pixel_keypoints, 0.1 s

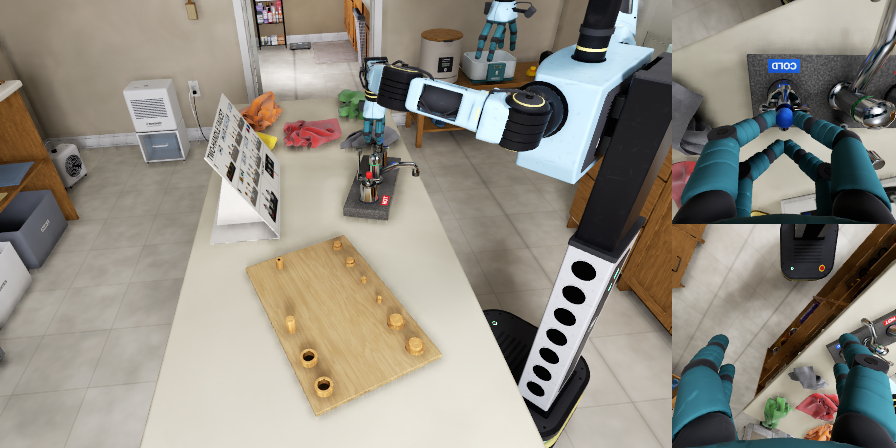R 466 -507 1295, 4 80 60, -70 45 -55, 112, tips 19 -66 131, 19 66 131, -19 66 131, -19 -66 131. L 121 -270 1410, 3 79 61, -23 60 -77, 11, tips 18 14 129, 19 -13 130, -19 -5 130, -19 5 130. Base. Camera 767, -4 -80 -61

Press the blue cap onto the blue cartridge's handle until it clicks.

R665173500669232500646248500 L538317499536373502538369496t500482492i500529483m500526483r500474483 B500500500
